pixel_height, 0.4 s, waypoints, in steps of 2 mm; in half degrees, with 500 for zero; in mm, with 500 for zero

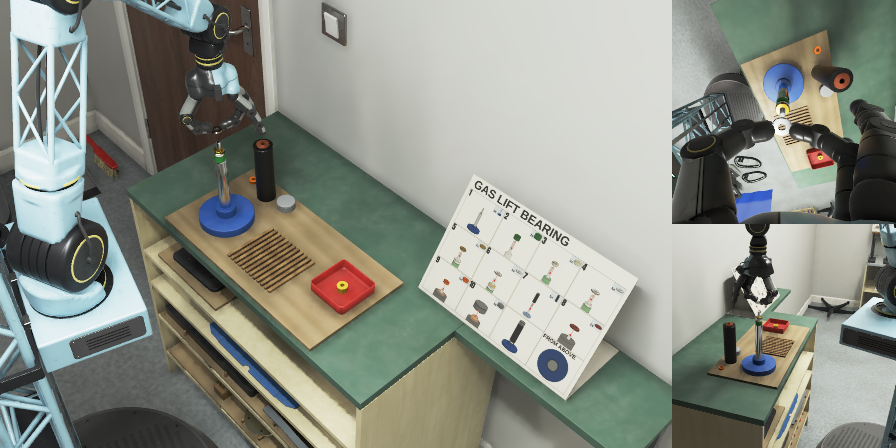R -268 1176 1535, 0 100 -1, 94 0 34, 17, tips 0 -24 158, 30 95 176, 0 17 160, -30 94 176. Camera 2269, 0 69 72, 100 0 0

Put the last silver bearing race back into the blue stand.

R218132540500500500485t500505498i500500500m500492496r500500500
